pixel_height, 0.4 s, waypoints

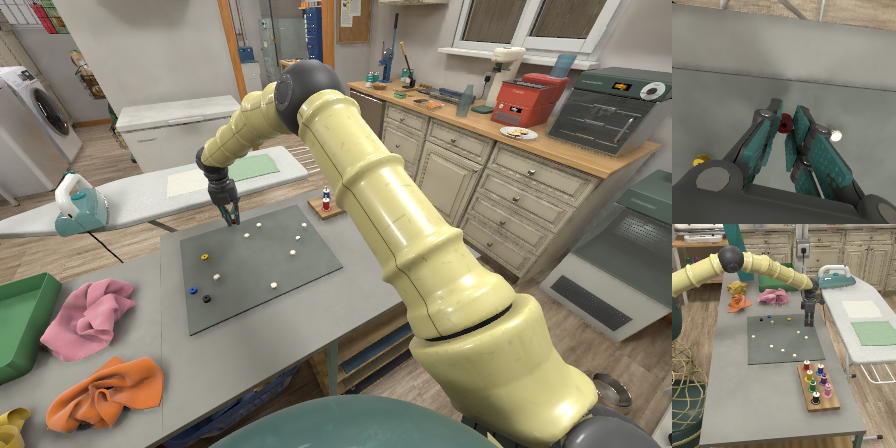R -380 560 691, 0 100 1, 95 0 32, 16. Base. Camera 626, 0 65 76, 100 0 0

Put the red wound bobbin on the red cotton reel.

R269203098500500500484 B500500500
